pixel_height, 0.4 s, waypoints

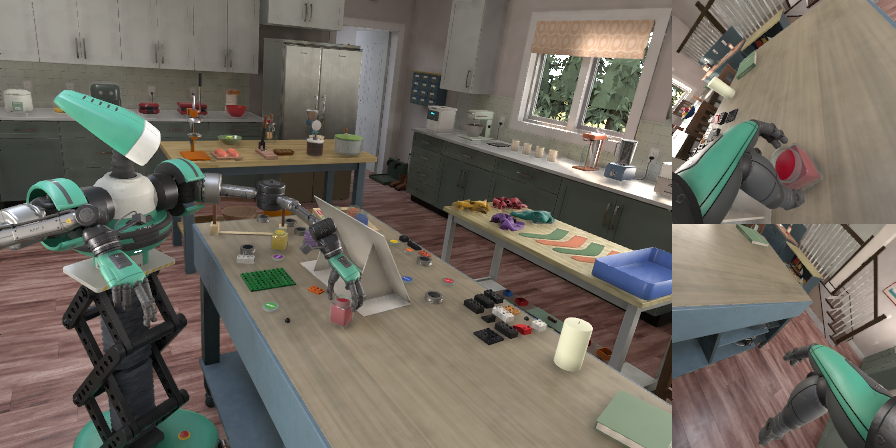R -406 579 935, 0 100 0, 83 0 -56, 96, tips 15 -12 123, 23 106 124, 6 106 125, -10 40 66, -21 39 60. L 76 698 1250, -1 100 1, -82 -1 57, 72, tips 15 -3 125, 24 -90 126, 6 -90 126, -10 -40 66, -21 -39 60. Base. Camera 770, 3 34 94, 100 -8 0

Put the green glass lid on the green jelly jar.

R133308191t500500500i500500500r499500500l500500500 L341304060500500500476t500489500i500509500m500511500r500500500l500500500 B500500500
